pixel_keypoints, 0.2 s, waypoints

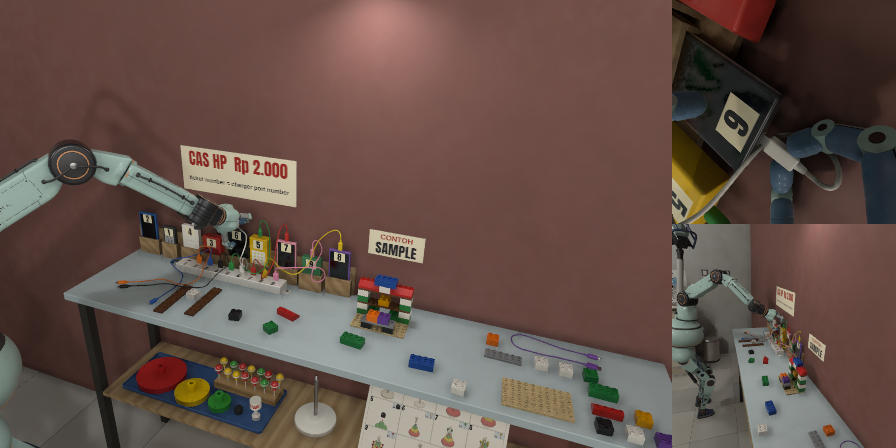R -327 -2 1623, 23 14 96, 24 -97 8, 49, tips 0 -72 139, 12 5 129, -12 5 130. Base. Camera 829, 4 -92 -39

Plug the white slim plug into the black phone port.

R386489501400510500404487500t500500500i493499496m507499496 B500500500
